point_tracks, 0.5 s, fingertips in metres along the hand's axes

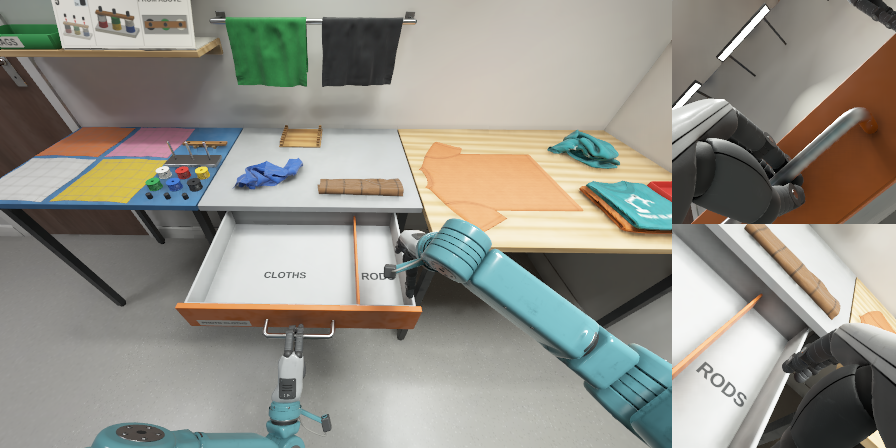R 151 99 571, 0 70 71, 1 -71 70, 96, tips 15 -10 124, 21 103 125, 4 104 125. L -88 255 616, 0 -52 85, 0 85 52, 0, tips 15 -42 123, 20 -55 125, 4 -48 122. Base. Head 0 45. Camera 1291, 0 -71 -71
0: (416.0, 230.7, 0.486)
1: (408.8, 291.6, 0.531)
2: (399.4, 247.4, 0.612)
3 thumb: (0.015, -0.010, 0.124)
4 index: (0.021, 0.103, 0.125)
5 middle: (0.004, 0.104, 0.125)
10: (290.3, 383.9, 0.513)
11: (298.1, 333.3, 0.621)
12: (297.5, 327.9, 0.610)
13 thumb: (0.015, -0.042, 0.123)
14 index: (0.020, -0.055, 0.125)
15 middle: (0.004, -0.048, 0.122)
base: (0.000, 0.000, 0.000)
head: (0.001, 0.785)

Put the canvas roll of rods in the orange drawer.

0: (416.0, 230.7, 0.486)
1: (408.8, 291.6, 0.530)
2: (399.4, 247.4, 0.612)
3 thumb: (0.015, -0.011, 0.124)
4 index: (0.021, 0.104, 0.125)
5 middle: (0.004, 0.105, 0.126)
10: (290.2, 384.0, 0.513)
11: (298.5, 337.7, 0.630)
12: (296.9, 323.4, 0.602)
13 thumb: (0.014, -0.023, 0.124)
14 index: (0.021, -0.072, 0.125)
15 middle: (0.004, -0.070, 0.125)
head: (0.003, 0.784)
